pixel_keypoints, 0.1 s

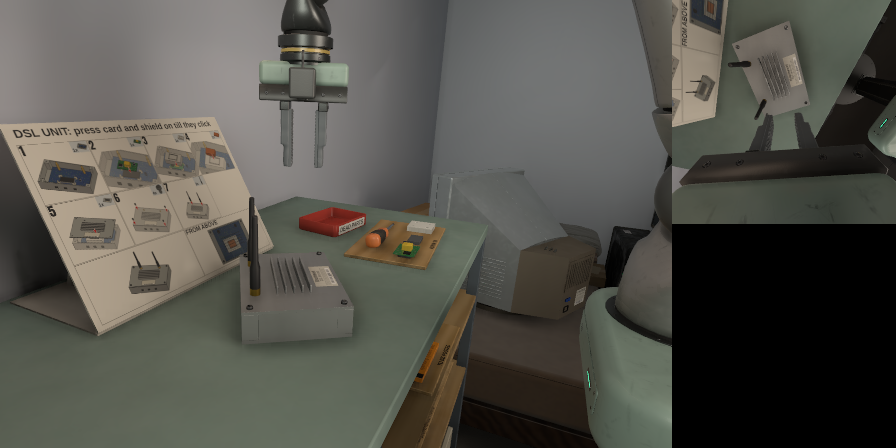R -44 -90 610, -4 96 28, 100 4 -1, 30. Base. Camera 322, 4 -96 -28

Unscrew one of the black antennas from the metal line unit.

R454277494437413511469420477 B500500500
